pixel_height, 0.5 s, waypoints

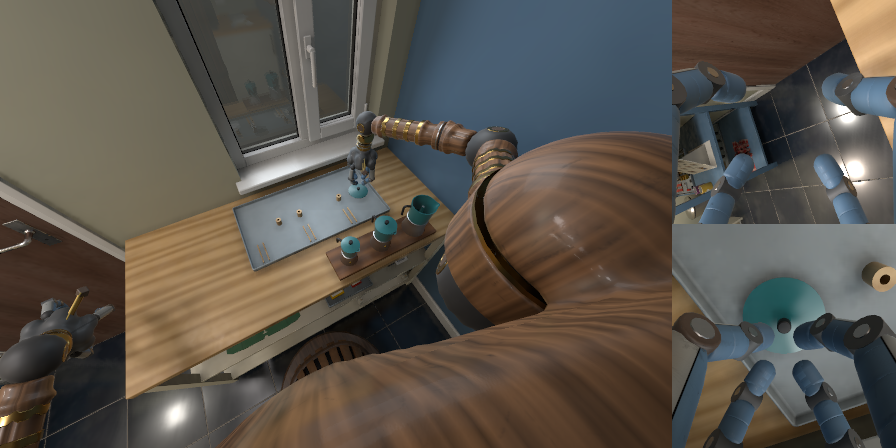R 112 764 756, 0 100 0, -70 0 71, 30, tips 0 -25 179, 25 0 179, 0 25 179, -25 0 179. L -759 703 113, -63 70 32, 67 29 68, 90, tips 0 55 179, 54 0 179, 0 -55 179, -54 0 179. Base. Head -29 57. Camera 858, 0 84 55, 100 0 0

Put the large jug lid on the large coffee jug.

R358186036500500500499t500500500m500500500r500500500 L073324154500500500501i500500500m500500500r500500500 B500500500
